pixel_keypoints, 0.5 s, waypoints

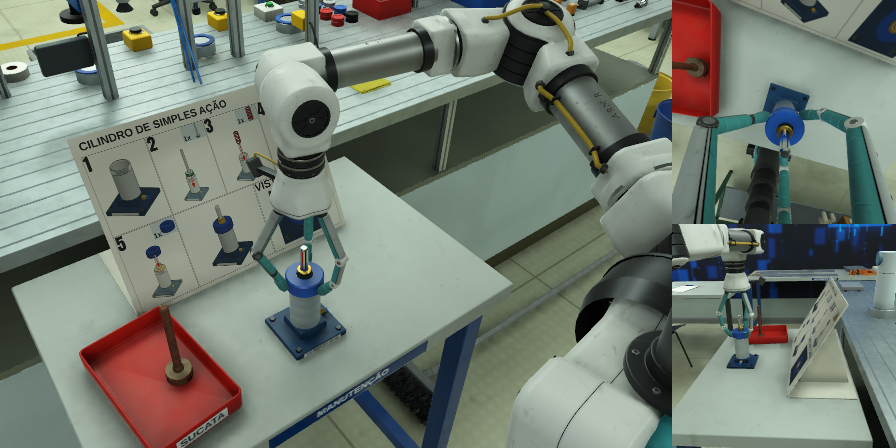R -48 82 881, -2 76 64, 91 -25 33, 50, tips 0 -30 198, 28 16 199, -28 16 199. Camera 742, 2 -77 -64

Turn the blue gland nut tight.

R467488501456565531480595470t500543483i445470472m554469472
